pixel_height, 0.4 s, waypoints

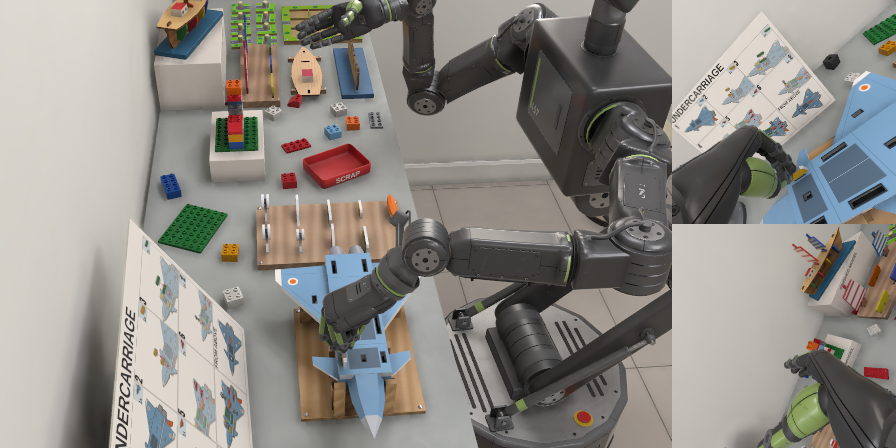R -18 737 1480, -60 -2 -80, -74 40 54, 96, tips 15 -12 123, 21 106 124, 4 106 125, -13 107 122, -28 104 102. L 31 938 821, 0 100 -5, 100 1 9, 0, tips 14 -44 124, 23 -50 125, 6 -53 125, -10 -42 57, -22 -42 52. Base. Camera 1081, 1 65 76, 100 -2 0

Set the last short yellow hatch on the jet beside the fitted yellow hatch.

R321025345 L348300162497500504520t501514500i501486501m500488500r500502508l501502507 B500500500
